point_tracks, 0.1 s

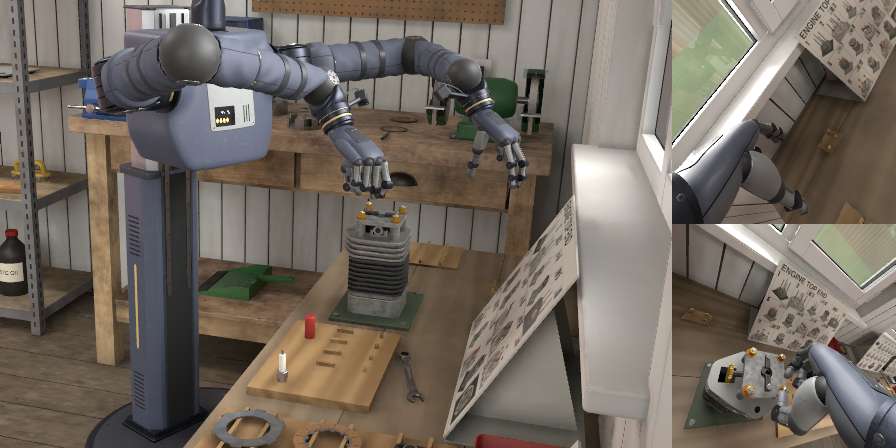R 53 -45 1540, -3 96 29, 75 21 -62, 9, tips 17 29 106, 18 65 107, 6 43 74, -10 41 66, -21 39 60. L 326 -99 1744, -5 96 29, -73 -23 64, 94, tips 15 8 124, 24 -101 125, 6 -101 125, -10 -41 66, -21 -39 60. Base. Camera 608, 4 -96 -29
0: (366.7, 133.7, 1.506)
1: (357.8, 196.9, 1.549)
2: (370.2, 200.0, 1.531)
3: (0.017, 0.029, 0.106)
4: (0.018, 0.065, 0.107)
5: (0.006, 0.043, 0.074)
6: (-0.010, 0.041, 0.066)
7: (-0.021, 0.039, 0.060)
10: (497.9, 118.1, 1.709)
11: (469.0, 170.3, 1.781)
12: (515.9, 181.0, 1.708)
13: (0.015, 0.008, 0.124)
14: (0.024, -0.101, 0.125)
15: (0.006, -0.101, 0.125)
16: (-0.010, -0.041, 0.066)
17: (-0.021, -0.039, 0.060)
base: (0.000, 0.000, 0.000)

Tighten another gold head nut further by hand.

0: (367.3, 132.9, 1.509)
1: (357.2, 196.0, 1.551)
2: (371.1, 198.8, 1.537)
4: (0.018, 0.064, 0.107)
5: (0.006, 0.043, 0.075)
6: (-0.010, 0.040, 0.066)
7: (-0.021, 0.039, 0.059)
10: (497.9, 118.1, 1.710)
11: (469.0, 170.2, 1.781)
12: (515.9, 180.9, 1.708)
13: (0.015, 0.007, 0.124)
17: (-0.021, -0.039, 0.059)
